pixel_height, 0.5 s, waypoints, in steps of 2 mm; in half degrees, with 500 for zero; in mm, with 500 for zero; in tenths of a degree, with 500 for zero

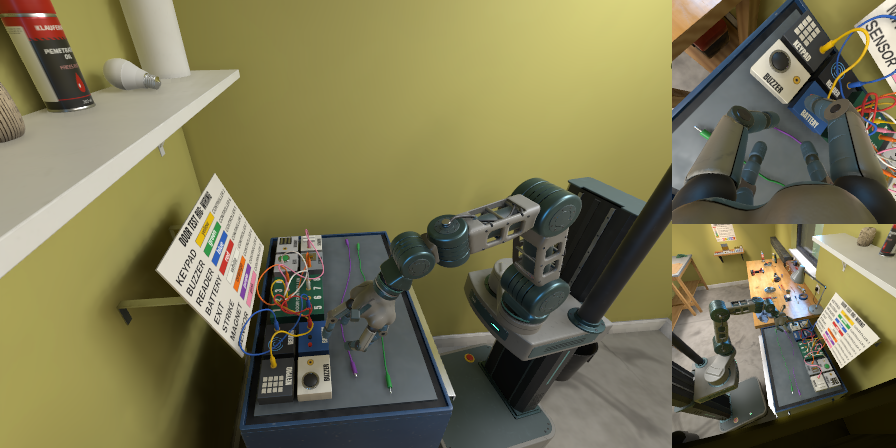R 22 610 448, -46 89 -4, -8 0 100, 52, tips 0 -21 158, 51 0 164, 0 50 165, -51 0 165. Base. Camera 1676, -1 55 83, 100 1 0

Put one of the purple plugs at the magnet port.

R348335532500501499471t500501500i469500494m500471494r530500494 B500500500
